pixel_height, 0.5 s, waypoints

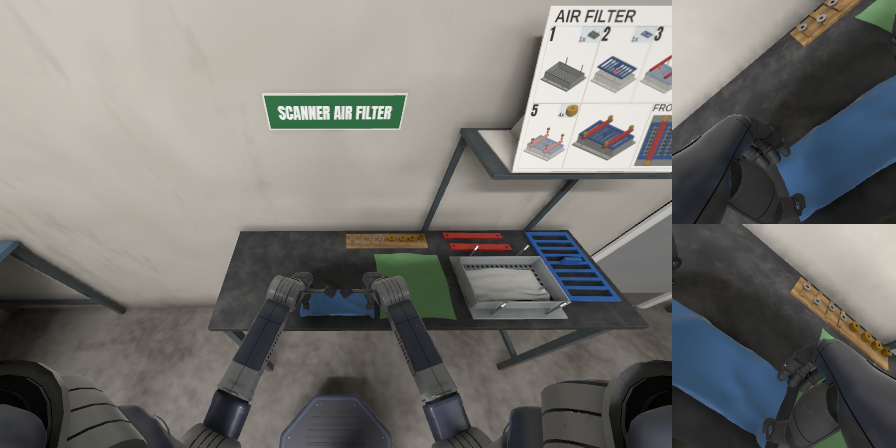R 102 736 327, -4 99 -13, -3 12 99, 45, tips 15 16 124, 21 76 126, 4 77 125, -13 77 122, -28 80 110. L -90 737 327, 5 99 -13, -3 -12 -99, 45, tips 15 -17 124, 21 -76 125, 4 -77 126, -13 -77 122, -28 -79 109. Base. Head 0 49. Camera 789, 0 75 66, 100 0 0

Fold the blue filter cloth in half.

R366292057490504500499t500500500i500500500m500500500r500500500l500500500 L307292057491497500499t500501500i500501501m500500500r500500501l500500500 B500501500
